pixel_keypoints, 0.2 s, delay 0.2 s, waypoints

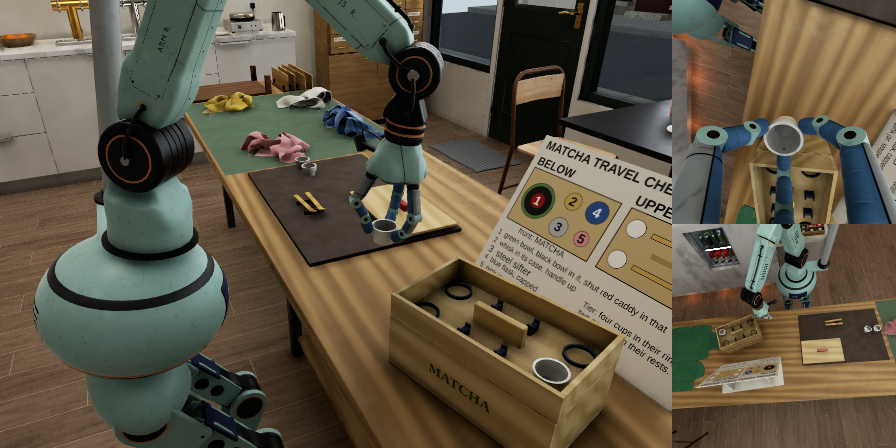R 81 4 832, -13 88 45, 98 5 20, 37, tips 0 -27 145, 23 13 145, -23 13 146. Base. Camera 583, -2 -88 -47

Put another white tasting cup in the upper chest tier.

R607436371573546385602550377t500520491i472487485m528485484 B500500500
